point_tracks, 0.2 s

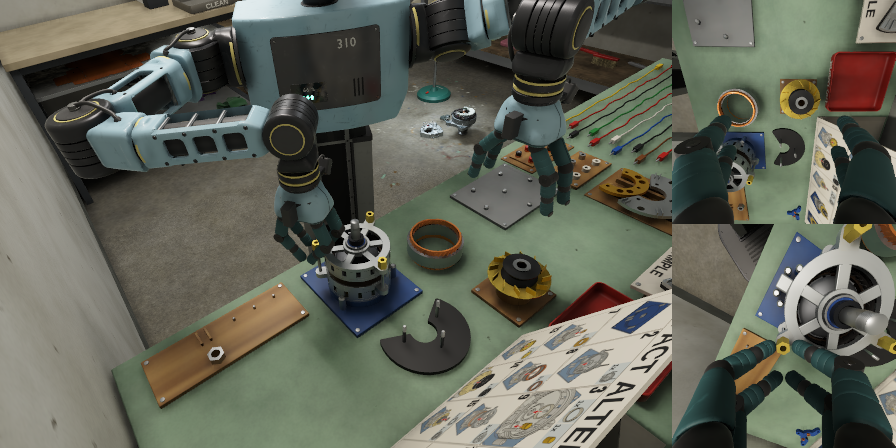R -40 41 707, 8 76 65, 92 20 -35, 15, tips 19 -15 130, 19 16 131, -19 9 128, -19 -9 128. L 266 -62 638, 9 76 65, 59 49 -65, 110, tips 19 63 131, 19 -63 131, -19 -63 131, -19 63 132. Base. Camera 611, -9 -76 -65
0: (300.7, 188.5, 0.630)
1: (300.9, 245.7, 0.713)
2: (320.2, 250.4, 0.701)
3: (0.019, -0.015, 0.130)
4: (0.019, 0.016, 0.131)
5: (-0.019, 0.009, 0.128)
6: (-0.019, -0.009, 0.128)
10: (532.4, 105.1, 0.561)
11: (556.0, 201.0, 0.596)
12: (480.1, 163.5, 0.680)
13: (0.019, 0.063, 0.131)
14: (0.019, -0.063, 0.131)
15: (-0.019, -0.063, 0.131)
16: (-0.019, 0.063, 0.132)
base: (0.000, 0.000, 0.000)

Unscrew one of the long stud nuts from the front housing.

0: (295.3, 186.3, 0.636)
1: (299.1, 237.6, 0.729)
2: (312.2, 253.5, 0.698)
3: (0.019, -0.022, 0.130)
4: (0.019, 0.021, 0.131)
5: (-0.019, 0.019, 0.130)
6: (-0.019, -0.019, 0.130)
10: (532.3, 105.1, 0.561)
11: (556.0, 201.0, 0.596)
12: (480.1, 163.6, 0.680)
13: (0.019, 0.064, 0.131)
14: (0.019, -0.064, 0.131)
15: (-0.019, -0.064, 0.131)
